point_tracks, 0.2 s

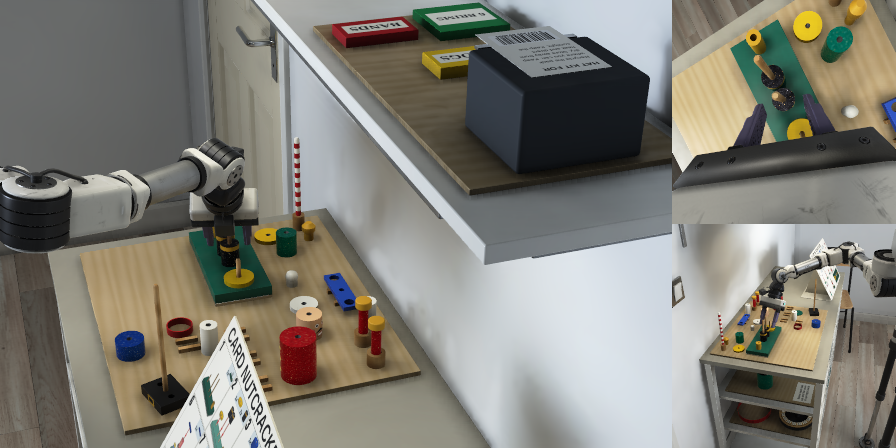R -186 23 1944, -1 52 85, 100 -3 3, 53. Base. Camera 1044, -1 -88 -48
0: (222.5, 199.0, 1.842)
1: (206.7, 237.1, 1.943)
2: (248.6, 235.8, 1.946)
base: (0.000, 0.000, 0.000)

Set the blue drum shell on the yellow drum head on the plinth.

0: (215.9, 196.9, 1.818)
1: (199.1, 235.4, 1.919)
2: (245.4, 234.5, 1.920)
